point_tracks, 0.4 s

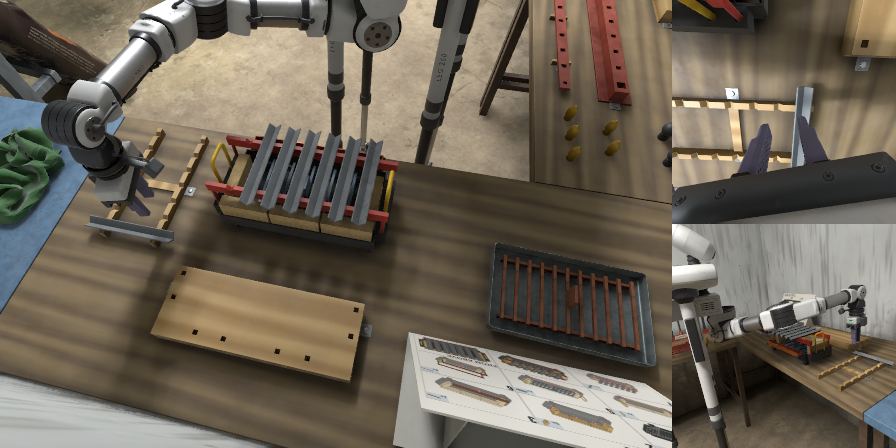R -383 -44 789, 4 47 88, 5 88 -47, 33. Base. Camera 770, -3 -48 -88
0: (111.4, 165.1, 0.683)
1: (146.2, 189.7, 0.802)
2: (141.3, 212.5, 0.777)
base: (0.000, 0.000, 0.000)

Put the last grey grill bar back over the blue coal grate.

0: (101.1, 195.1, 0.732)
1: (137.8, 214.6, 0.849)
2: (126.3, 236.5, 0.825)
